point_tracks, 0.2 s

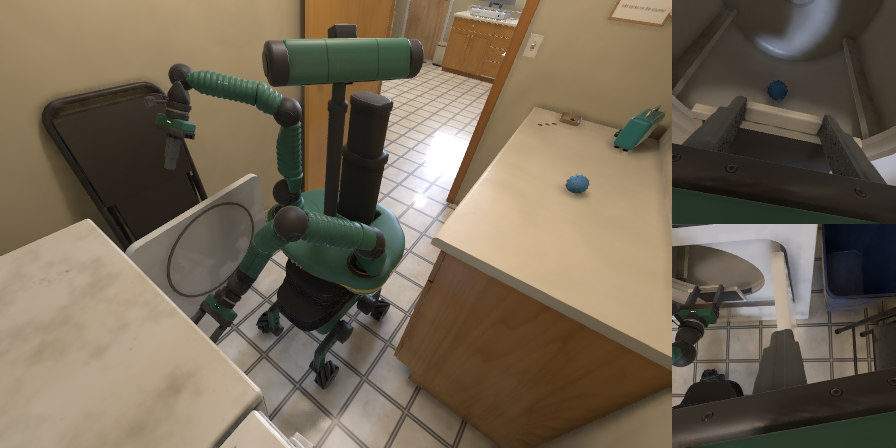R -517 -184 935, -28 93 26, -89 -35 29, 0. L -443 371 935, -57 79 -22, -79 -45 41, 79. Base. Camera 1528, 7 -74 -67
0: (174.7, 125.3, 0.904)
1: (171.6, 165.0, 0.932)
2: (166.9, 163.2, 0.938)
10: (218.2, 309.1, 0.961)
11: (183.7, 332.4, 0.955)
12: (202.6, 352.0, 0.914)
base: (0.000, 0.000, 0.000)

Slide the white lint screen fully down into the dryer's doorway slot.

0: (174.8, 125.3, 0.904)
1: (171.7, 165.1, 0.932)
2: (167.0, 163.2, 0.938)
10: (213.3, 319.0, 0.959)
11: (178.4, 343.2, 0.945)
12: (195.3, 361.4, 0.908)
